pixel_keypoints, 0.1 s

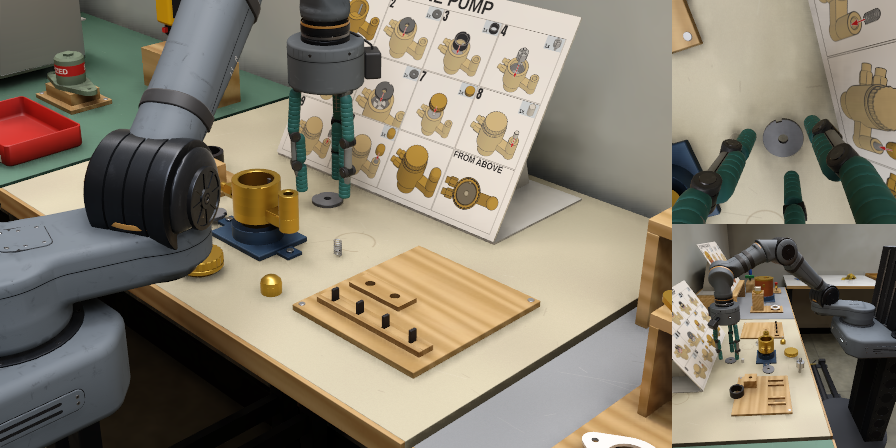R -11 -61 1474, 1 90 44, 36 -42 83, 55. Camera 633, -1 -90 -44

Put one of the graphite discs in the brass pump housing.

R488324504481463506500433503
